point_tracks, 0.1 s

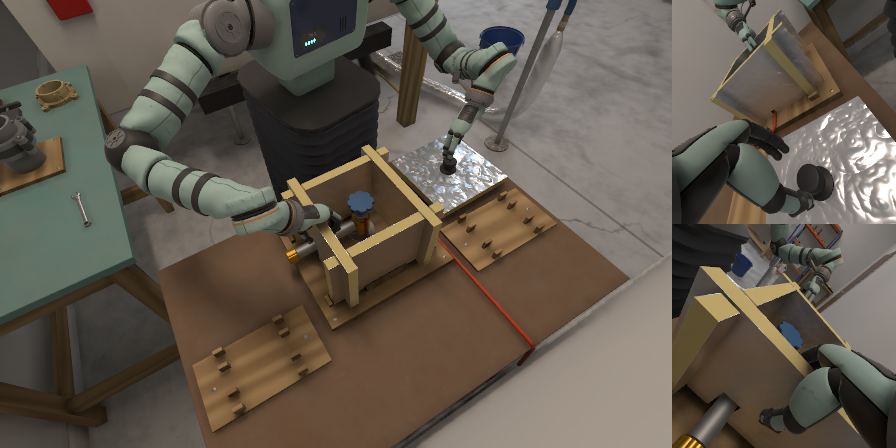R -33 20 719, 11 54 83, 86 -47 19, 36, tips 12 15 105, 18 64 105, 3 64 105. L 297 -192 875, 6 57 82, 58 -69 44, 52, tips 13 -7 105, 17 -71 106, 3 -72 105. Base. Camera 725, -6 -58 -81
0: (309.1, 197.7, 0.619)
1: (307.4, 238.9, 0.714)
2: (330.9, 226.2, 0.724)
3: (0.012, 0.015, 0.105)
4: (0.018, 0.064, 0.105)
5: (0.003, 0.064, 0.105)
10: (463.6, 107.0, 0.777)
11: (458.1, 139.0, 0.891)
12: (446.0, 155.7, 0.860)
13: (0.013, -0.007, 0.105)
14: (0.017, -0.071, 0.106)
15: (0.003, -0.072, 0.105)
base: (0.000, 0.000, 0.000)

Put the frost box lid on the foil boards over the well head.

0: (307.5, 188.4, 0.599)
1: (305.9, 232.1, 0.693)
2: (330.2, 219.1, 0.704)
3: (0.012, 0.016, 0.105)
4: (0.018, 0.065, 0.105)
10: (461.4, 115.3, 0.794)
11: (455.9, 146.2, 0.907)
12: (444.9, 161.6, 0.878)
13: (0.013, -0.010, 0.105)
14: (0.017, -0.068, 0.106)
15: (0.003, -0.068, 0.105)
